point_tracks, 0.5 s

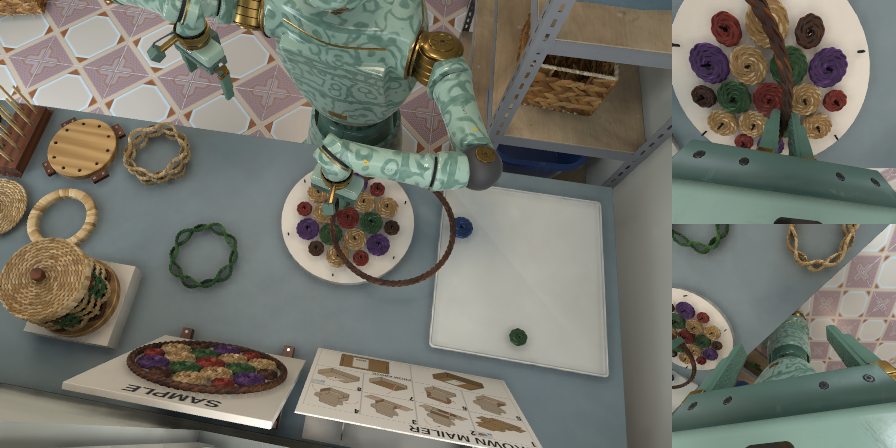R -280 -322 1083, 1 41 91, -75 -60 27, 110. L 5 -52 1168, 2 41 91, -90 -38 19, 13. Base. Camera 1140, -1 -40 -92
0: (194.4, 37.9, 0.974)
1: (229.5, 93.7, 1.065)
2: (189.6, 63.8, 1.101)
10: (336.1, 176.6, 1.059)
11: (330.9, 198.9, 1.171)
12: (343.3, 204.0, 1.165)
base: (0.000, 0.000, 0.000)

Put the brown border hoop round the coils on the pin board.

0: (194.4, 37.9, 0.974)
1: (229.6, 93.7, 1.065)
2: (189.7, 63.8, 1.101)
10: (296.3, 159.5, 1.084)
11: (296.8, 183.8, 1.196)
12: (303.9, 187.1, 1.192)
